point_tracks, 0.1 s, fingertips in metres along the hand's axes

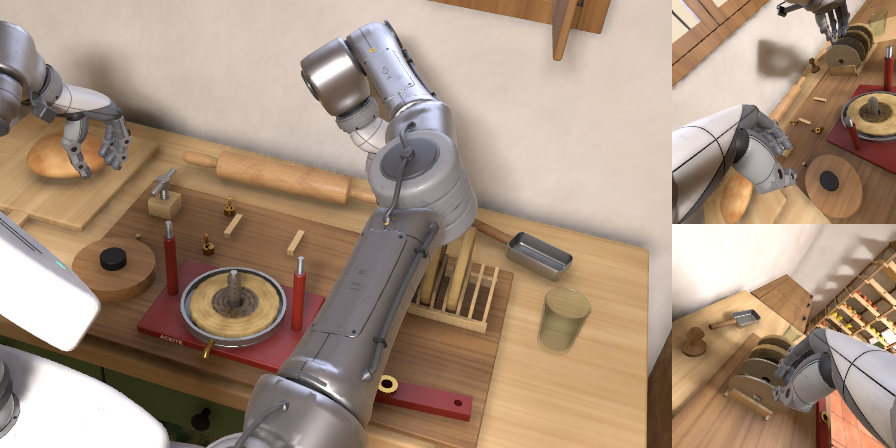R 87 -40 1262, -7 78 62, 95 24 -19, 12, tips 16 36 134, 25 65 135, 6 65 135, -11 65 131. L -357 -90 1208, -7 78 62, -70 41 -59, 30, tips 15 -28 134, 25 -74 135, 6 -74 135, -11 -74 131. Base. Camera 929, 7 -78 -62
0: (399.6, 133.0, 1.187)
1: (380.4, 195.5, 1.265)
2: (400.1, 200.3, 1.259)
3 thumb: (0.016, 0.036, 0.134)
4 index: (0.025, 0.065, 0.135)
5 middle: (0.006, 0.065, 0.135)
6 ring: (-0.011, 0.065, 0.131)
10: (88.8, 93.3, 1.133)
11: (83.9, 169.5, 1.193)
12: (112.7, 157.5, 1.222)
13 thumb: (0.015, -0.028, 0.134)
14 index: (0.025, -0.074, 0.135)
15 middle: (0.006, -0.074, 0.135)
16 ring: (-0.011, -0.074, 0.131)
base: (0.000, 0.000, 0.000)

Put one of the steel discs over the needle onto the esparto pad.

0: (399.9, 136.4, 1.190)
1: (380.6, 198.4, 1.268)
2: (400.5, 203.3, 1.262)
10: (89.0, 93.3, 1.133)
11: (84.0, 169.4, 1.193)
12: (112.7, 157.5, 1.222)
14 index: (0.025, -0.075, 0.135)
15 middle: (0.006, -0.073, 0.135)
